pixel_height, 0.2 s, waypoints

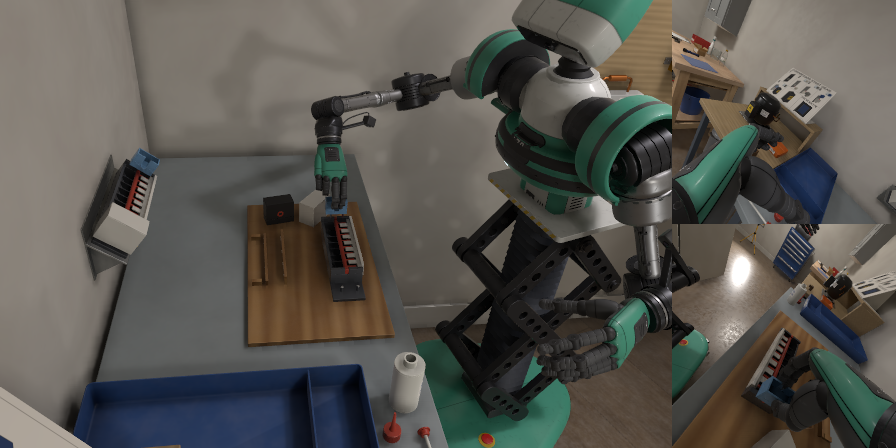R 35 757 1169, 0 100 -2, 13 -2 -99, 20, tips 15 29 124, 23 64 125, 6 64 125, -10 43 56, -22 42 51. L 325 571 572, -91 32 27, 32 11 94, 96, tips 15 12 123, 21 -106 124, 4 -106 125, -13 -107 122, -28 -104 102. Base. Camera 866, 3 58 82, 100 -5 0

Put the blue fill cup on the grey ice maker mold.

R335201104500499499485t502526491i498487495m500489495r500500500l501499501 L546326295 B500500500
